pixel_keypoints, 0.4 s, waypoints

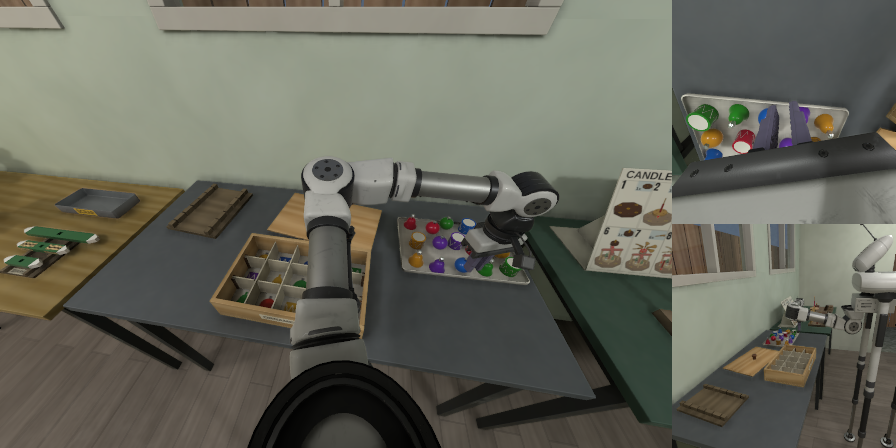R 346 105 563, 0 71 71, -98 14 -14, 16. Base. Camera 582, 0 -72 -70

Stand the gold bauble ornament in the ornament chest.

R660512500 B499433526
